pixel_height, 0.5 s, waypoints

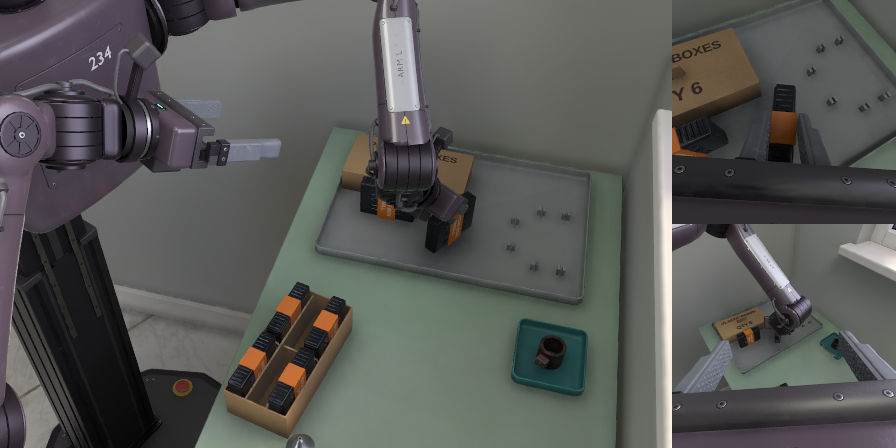R -113 574 715, 73 42 54, 64 -13 -76, 110. L 199 941 968, 52 71 48, 68 0 -74, 27. Base. Camera 1052, 0 72 70, 100 0 0

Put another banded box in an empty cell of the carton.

R237127478 L450195153500534497496 B500500500
